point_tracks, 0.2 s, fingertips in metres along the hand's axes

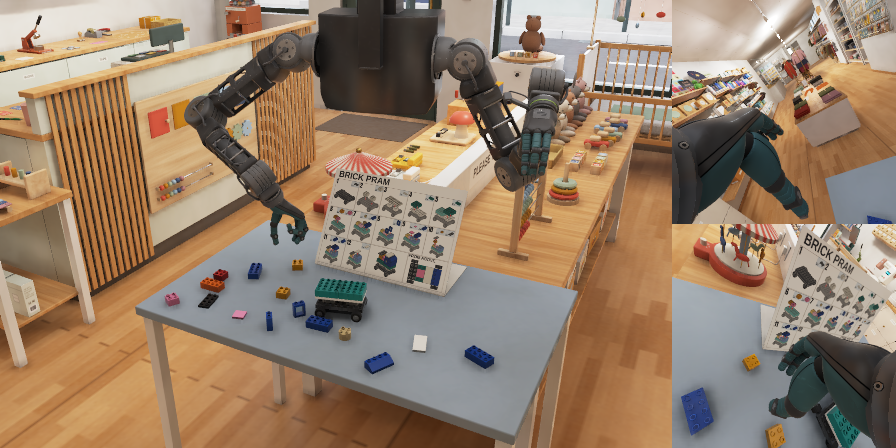R -142 44 1859, -11 93 36, 87 -8 48, 46, tips 15 17 125, 24 77 126, 7 78 126, -10 41 66. L 410 -115 1390, -9 99 11, 29 -7 95, 96, tips 15 12 123, 21 -106 124, 4 -106 125, -13 -107 122. Base. Camera 959, -2 -91 -42
0: (288.7, 198.8, 1.816)
1: (274.6, 239.5, 1.843)
2: (295.6, 237.3, 1.875)
3 thumb: (0.015, 0.017, 0.125)
4 index: (0.024, 0.077, 0.126)
5 middle: (0.007, 0.078, 0.126)
6 ring: (-0.010, 0.041, 0.066)
10: (534.1, 112.4, 1.378)
11: (527.3, 169.2, 1.446)
12: (526.9, 168.9, 1.335)
13 thumb: (0.015, 0.012, 0.123)
14 index: (0.021, -0.106, 0.124)
15 middle: (0.004, -0.106, 0.125)
16 ring: (-0.013, -0.107, 0.122)
base: (0.000, 0.000, 0.000)

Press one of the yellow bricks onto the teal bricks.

0: (293.1, 198.4, 1.848)
1: (279.8, 237.4, 1.885)
2: (301.6, 235.7, 1.908)
3 thumb: (0.015, 0.016, 0.125)
10: (534.1, 112.2, 1.377)
11: (527.3, 169.1, 1.445)
12: (526.9, 168.8, 1.335)
